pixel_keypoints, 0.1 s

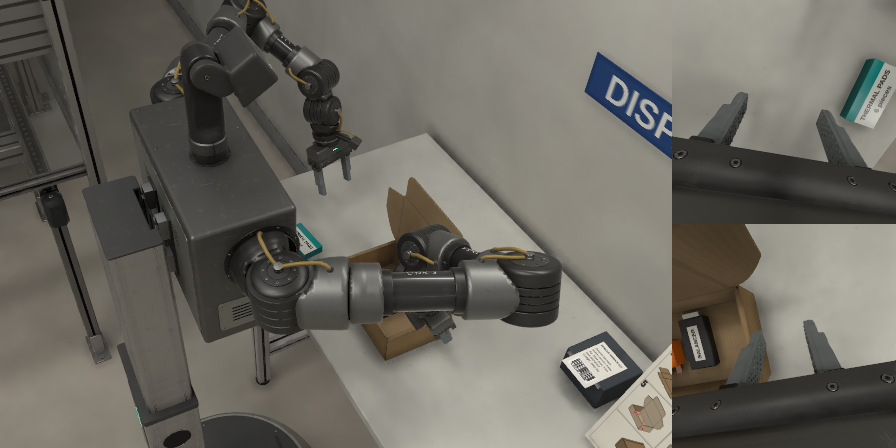R 215 217 1536, 32 52 79, 46 65 -61, 43. L -3 -106 1909, 14 82 55, -73 46 -50, 77. Base. Camera 2260, 4 -70 -71

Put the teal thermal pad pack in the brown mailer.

R589617500594638500610671500 L491376500 B495500498
